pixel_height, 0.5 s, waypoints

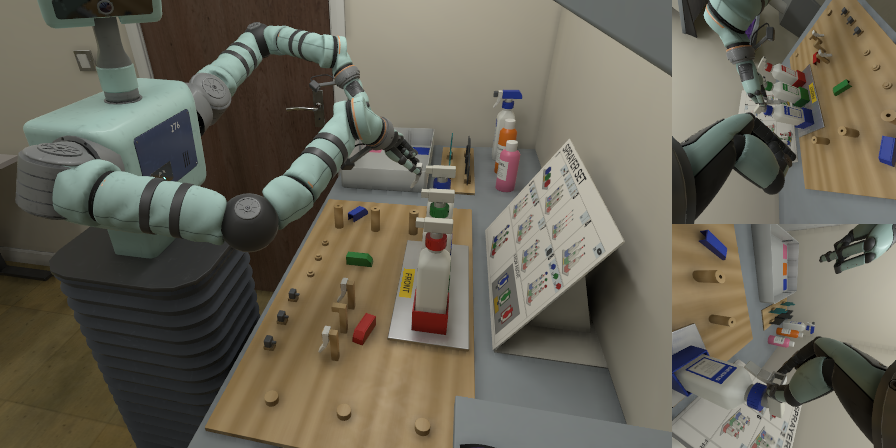R 153 399 870, 69 71 -17, 23 0 97, 7, tips 14 26 105, 13 54 105, 6 38 53. L 60 377 1080, 32 94 12, -36 0 93, 0, tips 18 -37 67, 14 -40 105, 5 -37 62. Base. Camera 647, -3 52 85, 100 5 0

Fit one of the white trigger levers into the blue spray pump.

R421167249500502500493t501508498i501492498m500500500 L367126271t500500500i500500500m500500500 B500500500
